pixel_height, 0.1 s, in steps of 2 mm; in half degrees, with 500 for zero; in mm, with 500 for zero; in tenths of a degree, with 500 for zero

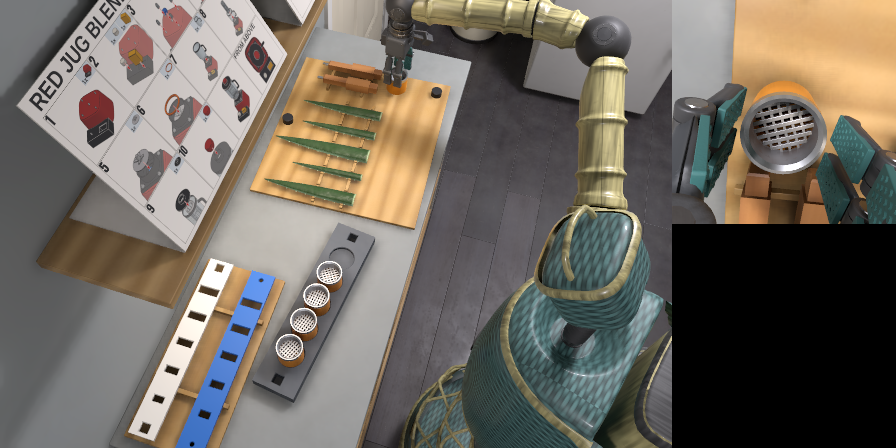R 168 1289 1280, 2 100 -1, -43 0 -91, 64. Base. Camera 2223, 0 86 52, 100 0 0

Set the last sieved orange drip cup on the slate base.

R397072464500500500507 B500500500
